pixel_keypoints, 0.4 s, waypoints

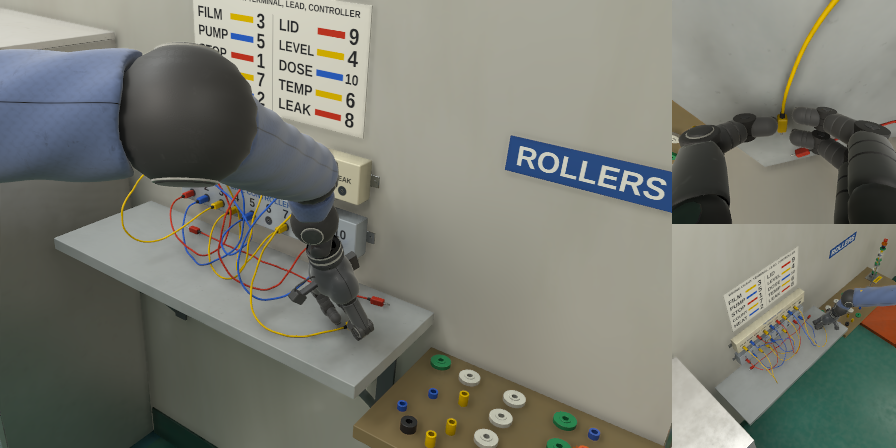R 24 183 1207, 22 71 67, -52 -49 70, 15, tips 0 -19 156, 15 18 158, -15 18 158. Base. Camera 697, 5 -90 -43

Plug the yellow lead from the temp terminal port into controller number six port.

R498586502518659500506640503t500499501i500500501m500500501 B500500500
